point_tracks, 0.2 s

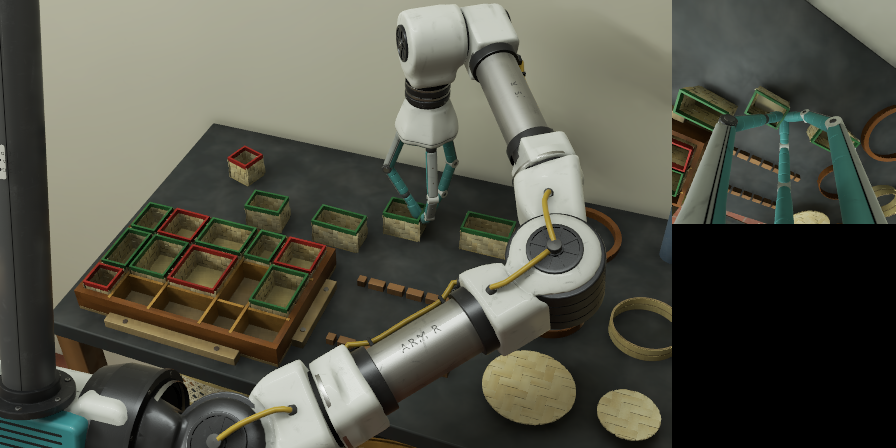R 129 -16 1339, 4 75 66, 92 23 -31, 0, tips 0 -8 199, 4 3 199, -4 3 199. Base. Camera 920, -4 -75 -66
0: (424.9, 146.8, 1.260)
1: (416.5, 210.9, 1.343)
2: (429.4, 214.0, 1.336)
3: (0.000, -0.008, 0.199)
4: (0.004, 0.003, 0.199)
5: (-0.004, 0.003, 0.199)
base: (0.000, 0.000, 0.000)

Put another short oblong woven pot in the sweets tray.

0: (424.9, 144.0, 1.256)
1: (413.8, 207.8, 1.340)
2: (432.0, 212.1, 1.331)
3: (0.000, 0.005, 0.194)
4: (-0.011, -0.007, 0.191)
5: (0.011, -0.007, 0.191)
